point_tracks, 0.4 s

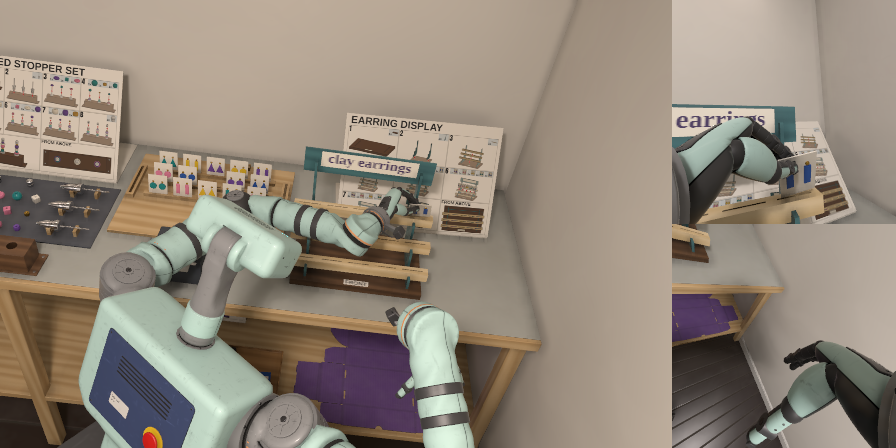R 154 291 1065, -36 76 54, 87 7 48, 81, tips 13 -10 103, 18 89 104, 3 90 105. L 187 -42 1443, 76 17 63, -1 97 -25, 0, tips 12 -35 104, 17 -44 106, 3 -44 106. Base. Camera 1089, 11 -75 -65
0: (455.8, 345.7, 1.000)
1: (399.8, 392.6, 1.041)
2: (446.5, 388.8, 1.089)
3: (0.013, -0.010, 0.103)
4: (0.018, 0.089, 0.104)
5: (0.003, 0.090, 0.105)
10: (378.2, 194.9, 1.368)
11: (414.7, 209.2, 1.441)
12: (414.5, 201.0, 1.446)
13: (0.012, -0.035, 0.104)
14: (0.017, -0.044, 0.106)
15: (0.003, -0.044, 0.106)
base: (0.000, 0.000, 0.000)

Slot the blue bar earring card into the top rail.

0: (455.7, 345.5, 1.000)
1: (399.8, 392.6, 1.041)
2: (446.5, 388.7, 1.089)
10: (378.2, 194.6, 1.362)
11: (415.4, 209.0, 1.434)
12: (415.2, 200.8, 1.439)
13: (0.010, -0.045, 0.101)
14: (0.017, -0.036, 0.102)
15: (0.003, -0.039, 0.104)
